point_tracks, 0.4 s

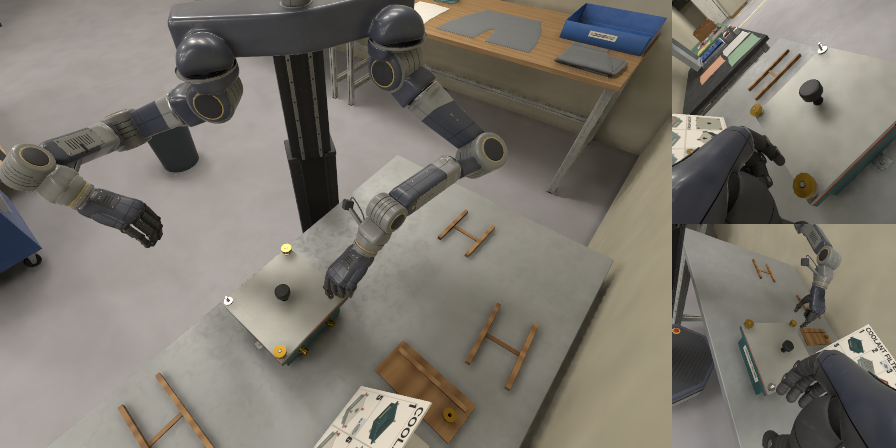R -436 20 794, 5 65 76, 100 0 -6, 40, tips 15 19 124, 21 74 126, 4 74 125, -13 75 122, -28 76 109. L 19 155 871, 5 64 76, 80 -49 35, 44, tips 15 -6 124, 15 -86 126, 6 -43 75, -10 -41 66, -21 -39 60. Base. Camera 916, -5 -65 -76
0: (115.3, 194.4, 0.703)
1: (130.5, 231.7, 0.796)
2: (155.8, 231.8, 0.792)
3: (0.015, 0.019, 0.124)
4: (0.021, 0.074, 0.126)
5: (0.004, 0.074, 0.125)
6: (-0.013, 0.075, 0.122)
7: (-0.028, 0.076, 0.109)
10: (340.6, 257.9, 0.779)
11: (352.7, 278.2, 0.882)
12: (332.3, 292.3, 0.860)
13: (0.015, -0.006, 0.124)
14: (0.015, -0.086, 0.126)
15: (0.006, -0.043, 0.075)
16: (-0.010, -0.041, 0.066)
17: (-0.021, -0.039, 0.060)
base: (0.000, 0.000, 0.000)

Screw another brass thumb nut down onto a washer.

0: (115.2, 194.3, 0.703)
1: (130.4, 231.6, 0.796)
2: (155.7, 231.8, 0.792)
5: (0.004, 0.073, 0.125)
7: (-0.028, 0.077, 0.109)
10: (340.0, 257.5, 0.782)
11: (347.9, 277.8, 0.885)
12: (336.1, 291.9, 0.861)
13: (0.015, -0.015, 0.125)
14: (0.015, -0.076, 0.126)
15: (0.006, -0.043, 0.074)
16: (-0.010, -0.041, 0.065)
base: (0.000, 0.000, -0.001)
